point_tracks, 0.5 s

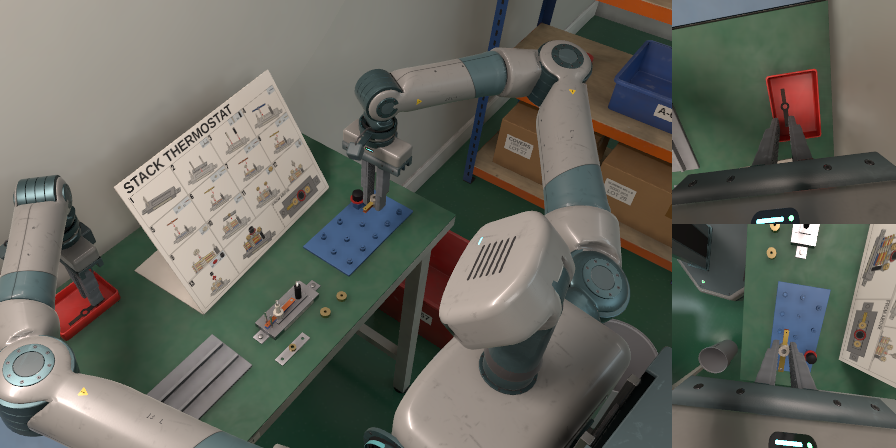R 78 -48 1284, 1 67 74, -78 -46 43, 18. L -466 133 1206, 1 67 74, -77 -47 43, 17. Base. Camera 1026, -1 -67 -74
0: (375.5, 154.6, 1.195)
1: (381.1, 203.3, 1.276)
2: (365.9, 195.0, 1.292)
10: (69.9, 252.8, 1.118)
11: (84.1, 288.0, 1.214)
12: (95.9, 298.0, 1.198)
base: (0.000, 0.000, 0.000)

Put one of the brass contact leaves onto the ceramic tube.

0: (375.5, 154.8, 1.194)
1: (379.4, 202.5, 1.277)
2: (367.7, 196.1, 1.290)
10: (85.6, 292.2, 1.032)
11: (94.2, 330.6, 1.124)
12: (118.1, 333.7, 1.119)
